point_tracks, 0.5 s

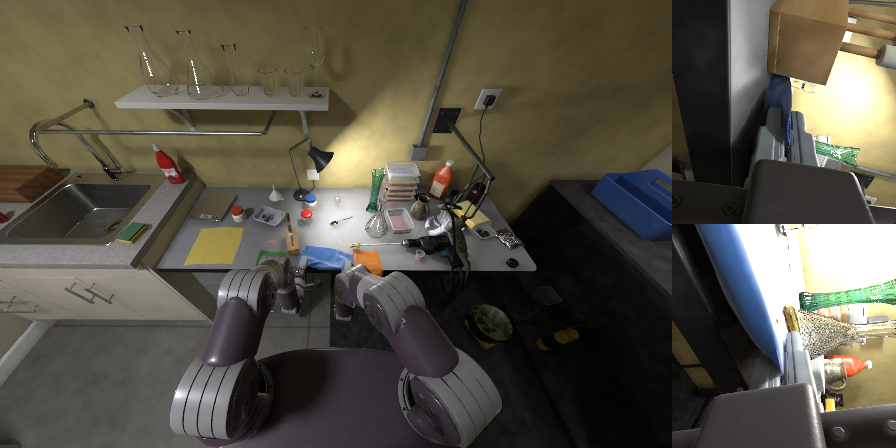R 53 175 981, 11 -61 79, 4 -79 -61, 7. L -141 162 1005, 11 -61 78, 3 -78 -62, 7. Base. Head 0 48. Camera 1687, 1 -67 -74
0: (345.2, 285.8, 0.886)
1: (347.0, 265.1, 0.989)
2: (347.4, 261.0, 0.972)
10: (296.9, 280.8, 0.911)
11: (303.3, 257.0, 0.997)
12: (303.6, 261.1, 1.014)
base: (0.000, 0.000, 0.000)
head: (-0.002, 0.838)

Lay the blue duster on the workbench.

0: (348.2, 287.0, 0.887)
1: (348.1, 265.8, 0.989)
2: (348.4, 262.2, 0.974)
10: (299.3, 284.8, 0.902)
11: (303.9, 260.3, 0.988)
12: (304.3, 264.1, 1.004)
